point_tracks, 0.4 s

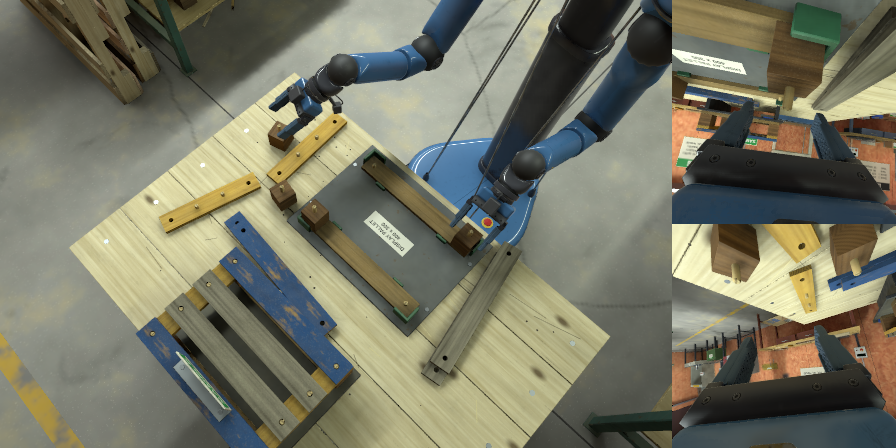R -151 -275 1355, -75 46 47, 29 88 -38, 81. L 339 27 1302, -56 75 34, 71 65 -27, 81. Base. Camera 1328, 0 -39 -92
0: (311.3, 93.5, 1.298)
1: (273.6, 104.6, 1.374)
2: (283.3, 135.0, 1.336)
10: (499.0, 197.1, 1.261)
11: (483.2, 246.5, 1.288)
12: (452.2, 220.5, 1.316)
base: (0.000, 0.000, 0.000)

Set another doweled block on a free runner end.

0: (312.8, 104.2, 1.317)
1: (280.2, 104.9, 1.406)
2: (278.2, 136.2, 1.366)
10: (501.5, 192.6, 1.238)
11: (485.4, 243.0, 1.265)
12: (453.8, 216.6, 1.293)
